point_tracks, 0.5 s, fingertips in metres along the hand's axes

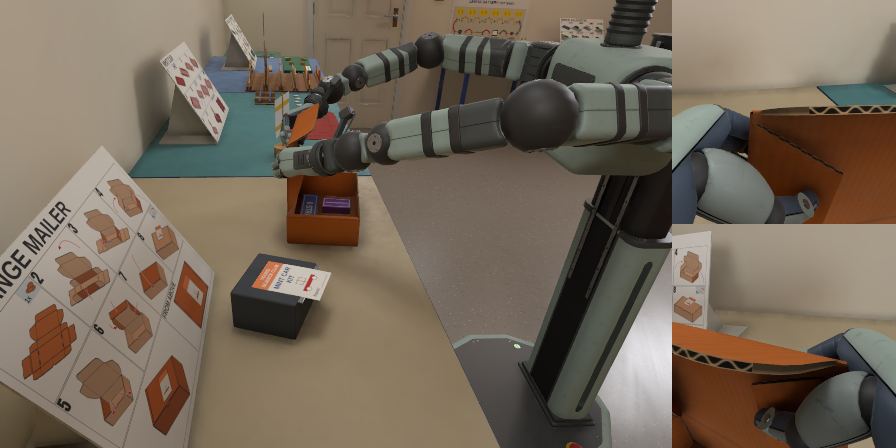R -92 -198 1031, 9 89 -45, -99 2 -16, 5, tips 11 30 104, 18 49 105, 3 48 104, -10 50 101. L -86 -124 906, -11 6 99, 99 -2 12, 21, tips 12 -25 103, 18 -58 105, 3 -59 105, -11 -59 102. Base. Camera 1318, 4 -87 -50
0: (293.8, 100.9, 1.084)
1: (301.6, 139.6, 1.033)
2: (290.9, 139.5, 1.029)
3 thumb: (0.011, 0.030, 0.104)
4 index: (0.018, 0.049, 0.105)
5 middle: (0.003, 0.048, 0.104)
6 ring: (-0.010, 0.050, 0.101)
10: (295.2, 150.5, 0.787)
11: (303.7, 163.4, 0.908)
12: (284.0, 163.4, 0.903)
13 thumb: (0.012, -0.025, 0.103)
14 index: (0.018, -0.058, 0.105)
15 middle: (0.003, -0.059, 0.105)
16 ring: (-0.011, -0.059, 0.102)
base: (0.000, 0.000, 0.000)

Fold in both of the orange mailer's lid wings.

0: (300.1, 101.5, 1.085)
1: (300.5, 140.3, 1.031)
2: (292.1, 139.8, 1.030)
3 thumb: (0.010, 0.047, 0.097)
4 index: (0.017, 0.039, 0.102)
5 middle: (0.003, 0.044, 0.101)
10: (298.7, 149.3, 0.794)
11: (298.7, 161.9, 0.914)
12: (289.2, 162.1, 0.911)
13 thumb: (0.014, -0.035, 0.101)
14 index: (0.018, -0.050, 0.103)
15 middle: (0.003, -0.052, 0.104)
16 ring: (-0.010, -0.057, 0.102)
